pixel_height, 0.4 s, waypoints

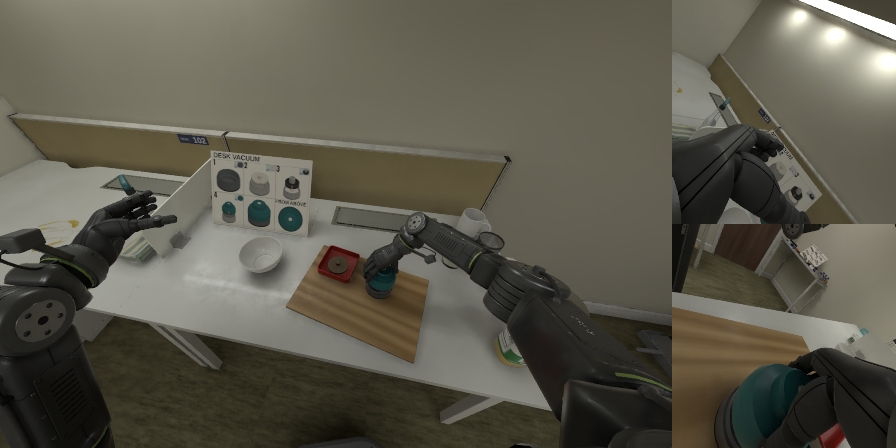R 143 639 431, -4 100 1, -95 -4 -31, 81, tips 13 -13 102, 18 89 104, 3 87 106, -11 83 102, -24 83 89. L -299 260 310, 65 11 75, 75 -4 -65, 81, tips 13 10 103, 18 -89 104, 3 -89 105, -11 -90 102, -24 -88 86. Base. Camera 719, 0 69 72, 100 0 0

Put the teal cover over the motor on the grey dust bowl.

R379278060502500504493t499512503i499494502m500494500r500498500l500500500 L157206459500500500500 B500500500
